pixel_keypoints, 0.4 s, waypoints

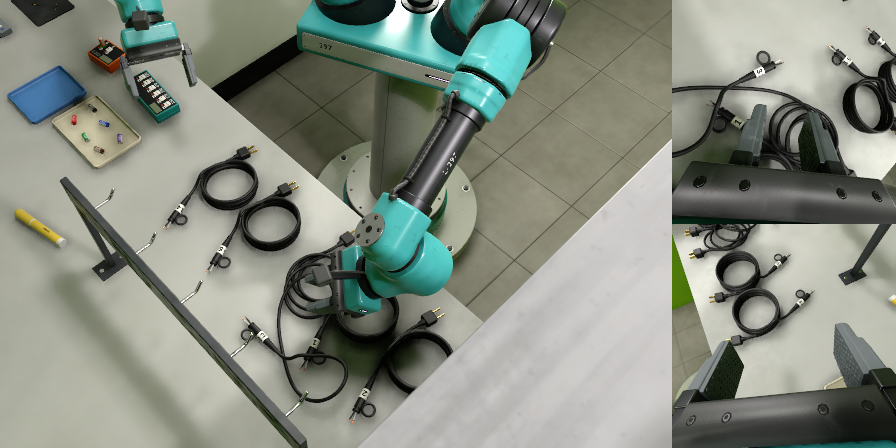R -309 -249 1228, 27 96 10, -91 28 -31, 94. L -28 111 1087, -76 31 58, -5 -91 41, 36. Camera 1067, -1 -55 -84

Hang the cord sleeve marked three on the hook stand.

R308193500358281500296302500 L488630517438632522433679516
